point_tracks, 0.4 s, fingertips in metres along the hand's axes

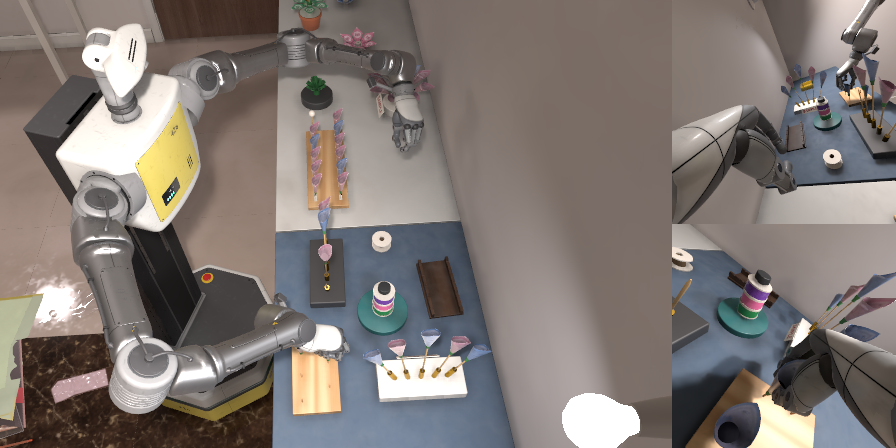R -19 320 1408, 3 61 80, 100 -7 2, 13, tips 16 34 134, 26 63 135, 7 63 134, -11 44 67. L 185 -217 1610, -10 82 56, -39 -55 74, 4, tips 17 -36 122, 18 -65 124, 7 -47 80, -11 -44 71. Base. Camera 1397, -3 -61 -79
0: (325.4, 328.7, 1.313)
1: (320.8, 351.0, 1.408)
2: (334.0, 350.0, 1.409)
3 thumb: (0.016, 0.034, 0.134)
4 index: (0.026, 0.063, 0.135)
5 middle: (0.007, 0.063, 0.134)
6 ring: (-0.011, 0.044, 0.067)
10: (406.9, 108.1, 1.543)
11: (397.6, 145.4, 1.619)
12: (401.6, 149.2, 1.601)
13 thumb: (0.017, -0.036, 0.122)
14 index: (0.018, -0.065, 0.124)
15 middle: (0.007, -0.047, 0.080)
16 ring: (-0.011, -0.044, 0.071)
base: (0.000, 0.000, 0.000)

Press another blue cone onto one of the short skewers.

0: (323.6, 313.2, 1.291)
1: (322.1, 333.2, 1.392)
2: (330.2, 332.7, 1.392)
3 thumb: (0.018, 0.060, 0.123)
4 index: (0.023, 0.050, 0.130)
5 middle: (0.006, 0.051, 0.129)
6 ring: (-0.011, 0.045, 0.063)
10: (406.9, 108.1, 1.543)
11: (397.5, 145.3, 1.619)
12: (401.5, 149.2, 1.601)
